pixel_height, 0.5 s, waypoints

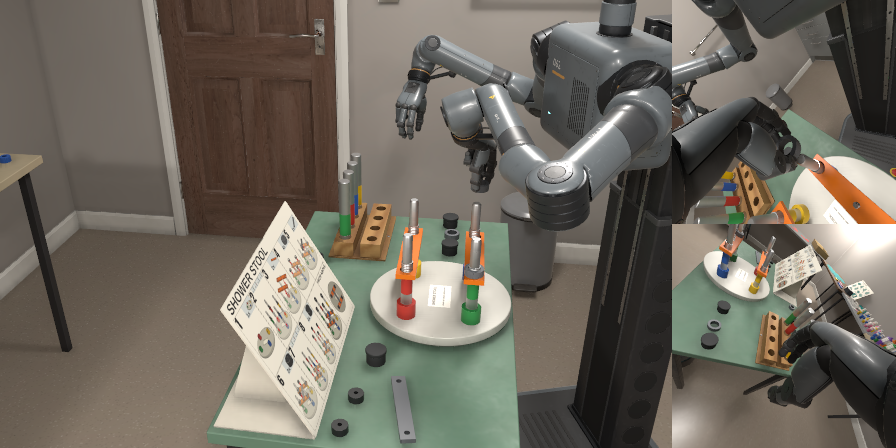R 203 682 1888, 0 100 0, -53 0 -85, 49, tips 16 14 123, 27 80 124, 6 80 125, -13 40 67. L 305 637 1420, 0 100 1, -51 1 -86, 30, tips 17 -24 123, 26 -70 125, 6 -70 124, -14 -43 56. Base. Camera 916, -1 46 89, 100 3 0

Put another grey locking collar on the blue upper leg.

R412129233500500500501t500500500i500501500m500500499r500500500 L478187265499500500485t503476493i499515497m500512496r500501501 B500500500
